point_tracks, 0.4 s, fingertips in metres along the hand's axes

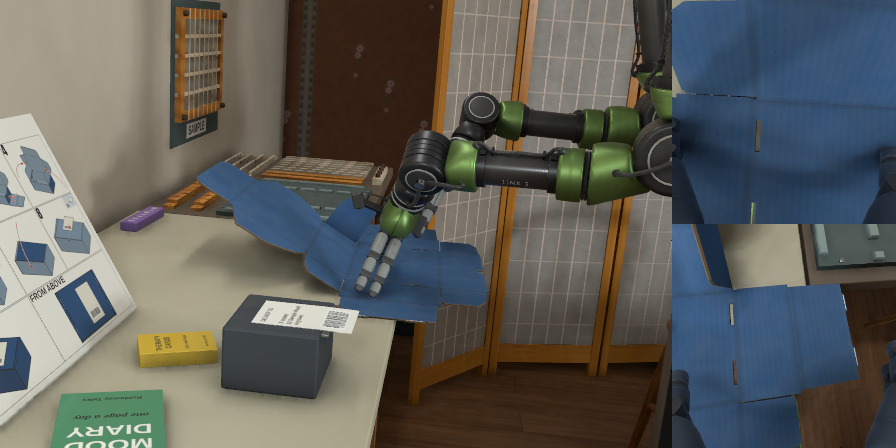R 159 -4 1584, -48 81 34, 16 -30 94, 126, tips 0 -103 127, 12 102 129, -12 102 129. L 57 90 1352, -40 88 25, 15 -21 97, 126, tips 0 103 126, 12 -103 129, -12 -103 128. Base. Camera 1209, 6 -97 -24
0: (449.3, 169.5, 1.542)
1: (414.4, 232.7, 1.515)
2: (419.3, 209.9, 1.652)
3 thumb: (0.000, -0.103, 0.127)
4 index: (0.012, 0.102, 0.129)
5 middle: (-0.012, 0.102, 0.129)
10: (399.6, 213.2, 1.322)
11: (373.7, 265.7, 1.423)
12: (364.5, 289.8, 1.282)
13 thumb: (0.000, 0.103, 0.126)
14 index: (0.012, -0.103, 0.129)
15 middle: (-0.012, -0.103, 0.128)
base: (0.000, 0.000, 0.000)

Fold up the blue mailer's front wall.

0: (509.7, 184.5, 1.537)
1: (471.5, 244.2, 1.503)
2: (469.8, 222.9, 1.642)
3 thumb: (0.000, -0.104, 0.126)
4 index: (0.012, 0.102, 0.128)
5 middle: (-0.012, 0.102, 0.128)
10: (400.4, 220.3, 1.324)
11: (374.6, 272.7, 1.424)
12: (365.7, 297.0, 1.282)
13 thumb: (0.000, 0.100, 0.129)
14 index: (0.012, -0.102, 0.129)
15 middle: (-0.012, -0.096, 0.133)
